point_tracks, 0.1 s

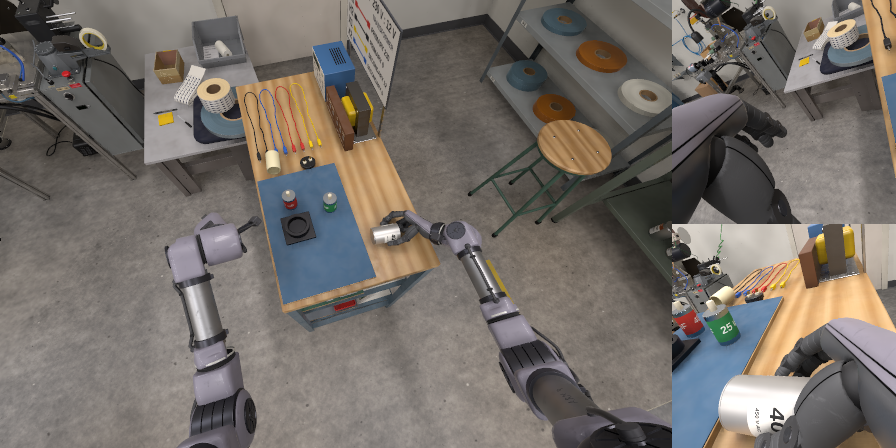R 163 27 866, -77 42 49, -21 -88 42, 52, tips 15 12 125, 23 79 126, 5 79 125, -11 41 65, -27 38 59. L -294 31 762, 0 35 94, 74 63 -23, 96, tips 15 12 123, 26 -105 124, 5 -106 125, -16 -106 122, -40 -102 103. Base. Camera 826, 0 -43 -90
0: (422.6, 215.1, 0.807)
1: (390.6, 242.0, 0.850)
2: (384.0, 221.5, 0.881)
3: (0.015, 0.012, 0.125)
4: (0.023, 0.079, 0.126)
5: (0.005, 0.079, 0.125)
6: (-0.011, 0.041, 0.065)
7: (-0.027, 0.038, 0.059)
10: (209.8, 218.4, 0.649)
11: (242.2, 247.9, 0.748)
12: (214.7, 220.9, 0.775)
13: (0.015, 0.012, 0.123)
14: (0.026, -0.105, 0.124)
15: (0.005, -0.106, 0.125)
16: (-0.016, -0.106, 0.122)
17: (-0.040, -0.102, 0.103)
base: (0.000, 0.000, 0.000)

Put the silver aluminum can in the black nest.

0: (423.1, 214.4, 0.802)
1: (390.1, 239.0, 0.850)
2: (384.9, 223.1, 0.872)
3: (0.015, 0.020, 0.124)
4: (0.023, 0.074, 0.125)
5: (0.005, 0.076, 0.124)
6: (-0.011, 0.040, 0.063)
7: (-0.027, 0.038, 0.056)
10: (209.8, 218.4, 0.649)
11: (242.1, 247.9, 0.748)
12: (214.6, 220.9, 0.775)
